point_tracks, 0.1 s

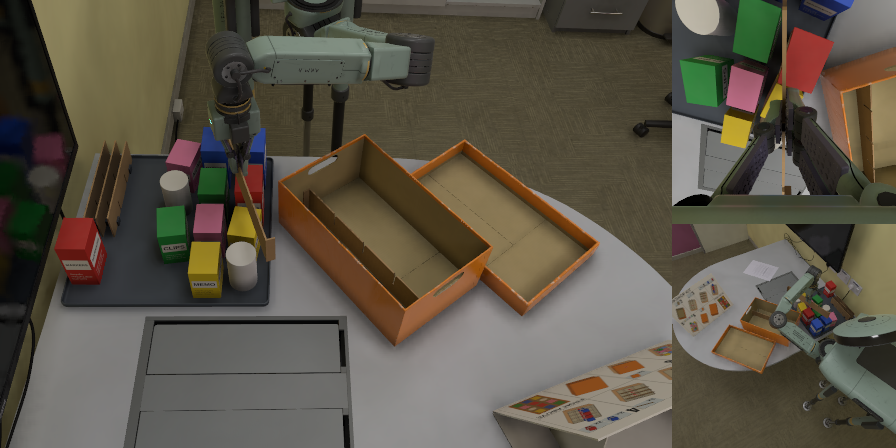R -191 -117 1200, -7 62 78, 94 -23 27, 2. Base. Camera 1098, 6 -61 -79
0: (233.1, 116.2, 1.106)
1: (231.2, 163.9, 1.197)
2: (242.3, 161.6, 1.203)
base: (0.000, 0.000, 0.000)

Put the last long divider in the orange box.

0: (264.0, 119.2, 1.107)
1: (260.7, 166.5, 1.198)
2: (270.3, 163.7, 1.204)
